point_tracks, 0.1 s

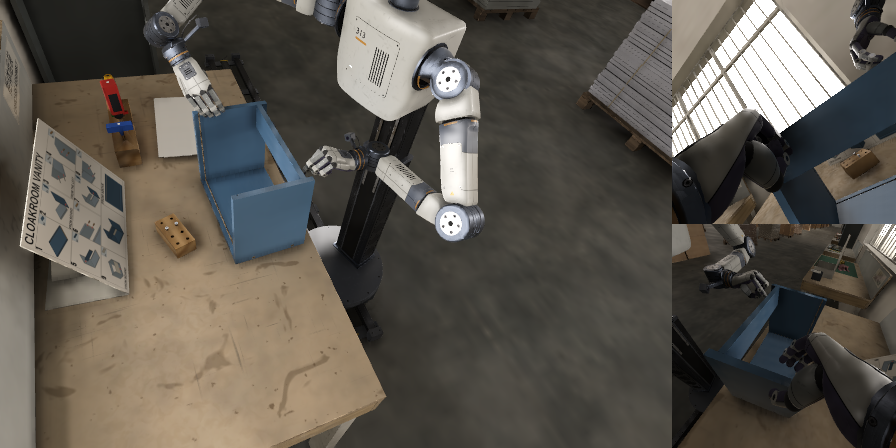R -343 -347 1178, 25 44 86, 45 73 -51, 44, tips 15 18 125, 21 76 126, 4 78 125, -12 77 122, -27 79 110. L -86 -140 1132, -83 56 6, 32 39 86, 0, tips 21 -44 80, 18 -47 124, 6 -43 74, -10 -40 66, -22 -39 59. Base. Camera 1888, 16 -63 -76
0: (192.4, 70.2, 1.074)
1: (212.1, 95.6, 1.194)
2: (218.9, 108.7, 1.162)
3: (0.015, 0.018, 0.125)
4: (0.021, 0.076, 0.126)
5: (0.004, 0.078, 0.125)
6: (-0.012, 0.077, 0.122)
7: (-0.027, 0.079, 0.110)
10: (339.8, 147.4, 1.125)
11: (305.0, 173.9, 1.141)
12: (302.2, 170.2, 1.123)
13: (0.021, -0.044, 0.080)
14: (0.018, -0.047, 0.124)
15: (0.006, -0.043, 0.074)
16: (-0.010, -0.040, 0.066)
17: (-0.022, -0.039, 0.059)
base: (0.000, 0.000, 0.000)

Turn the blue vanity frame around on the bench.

0: (193.1, 75.6, 1.087)
1: (213.1, 101.6, 1.203)
2: (218.4, 112.0, 1.177)
3: (0.015, 0.021, 0.124)
4: (0.021, 0.071, 0.125)
5: (0.004, 0.076, 0.125)
6: (-0.012, 0.075, 0.122)
7: (-0.027, 0.079, 0.109)
10: (339.9, 147.4, 1.125)
11: (305.2, 173.9, 1.141)
12: (302.3, 170.2, 1.123)
13: (0.022, -0.044, 0.080)
14: (0.018, -0.048, 0.125)
16: (-0.010, -0.041, 0.066)
